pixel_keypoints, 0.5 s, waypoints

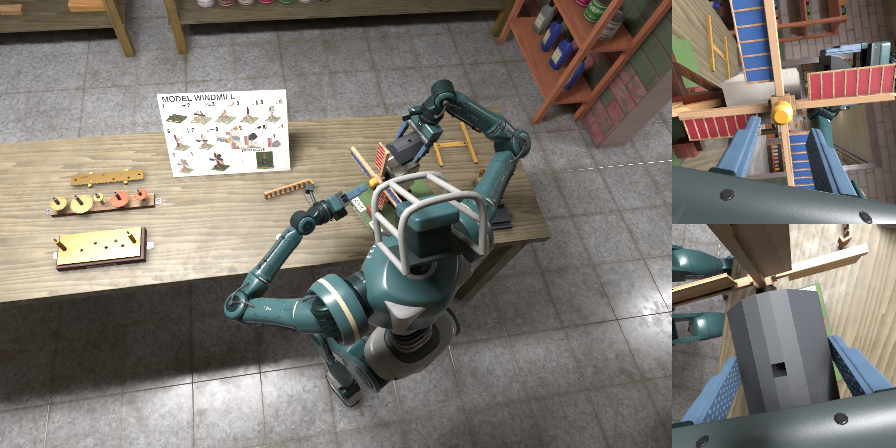R 219 -232 1427, -34 57 75, -52 -78 35, 85. L 74 -103 1446, 82 -48 31, 25 -18 -95, 46. Base. Camera 1472, 7 -46 -88

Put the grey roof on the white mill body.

R586357510577416510558383507 L491476500526445500520453500
